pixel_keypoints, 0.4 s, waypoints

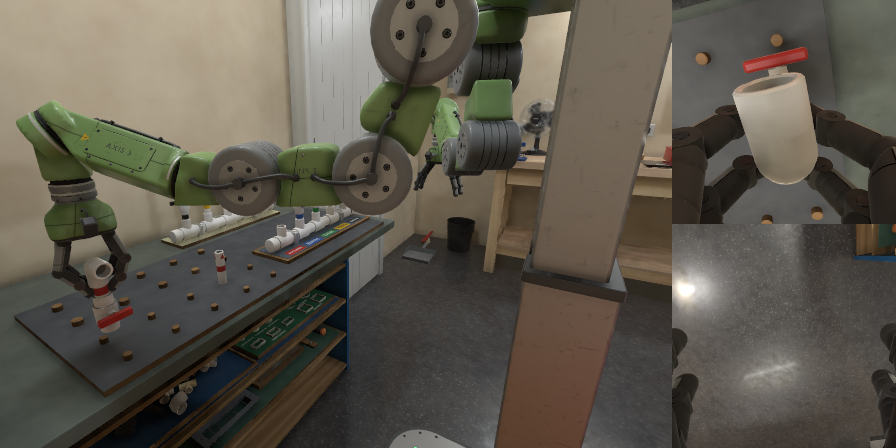R 355 -123 1195, 2 95 32, -74 -20 64, 126, tips 18 -74 147, 18 74 147, -18 74 147, -18 -74 147. L -413 102 594, 2 95 31, -74 22 -64, 16, tips 18 16 147, 18 -16 146, -18 -7 143, -18 6 143. Base. Camera 417, -2 -95 -31

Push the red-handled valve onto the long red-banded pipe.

R602395501620451501581442501i500500500m500500500 L253482518262582525276576509t500490497i500513495m500503498r500498499 B500500500
